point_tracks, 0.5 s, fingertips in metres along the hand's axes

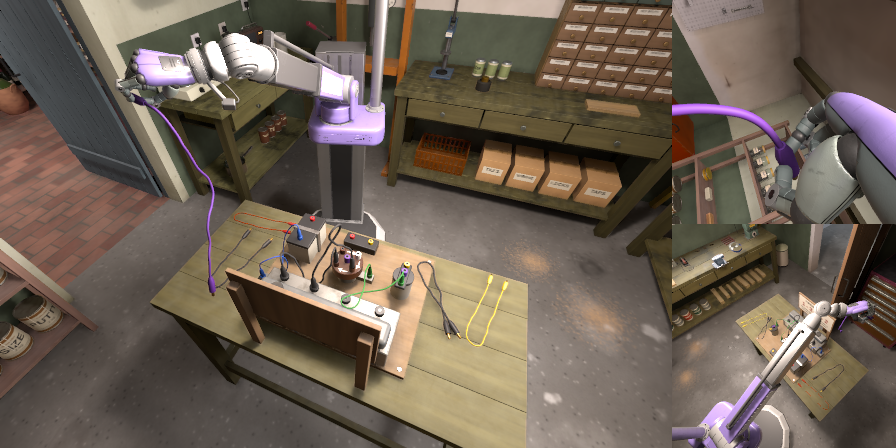R -409 -246 627, -81 41 43, -45 4 -89, 0, tips 16 35 104, 19 60 105, 7 32 70, -8 29 64, -17 31 57. Base. Camera 1762, -2 -69 -72
0: (166.8, 64.0, 0.575)
1: (137.8, 102.8, 0.636)
2: (127.5, 99.7, 0.618)
3 thumb: (0.016, 0.035, 0.104)
4 index: (0.019, 0.060, 0.105)
5 middle: (0.007, 0.032, 0.070)
6 ring: (-0.008, 0.029, 0.064)
7 little: (-0.017, 0.031, 0.057)
base: (0.000, 0.000, 0.000)

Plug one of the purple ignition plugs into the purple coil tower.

0: (166.8, 63.9, 0.575)
1: (137.8, 102.8, 0.636)
2: (127.5, 99.7, 0.618)
3 thumb: (0.018, 0.047, 0.096)
4 index: (0.021, 0.048, 0.098)
6 ring: (-0.008, 0.029, 0.063)
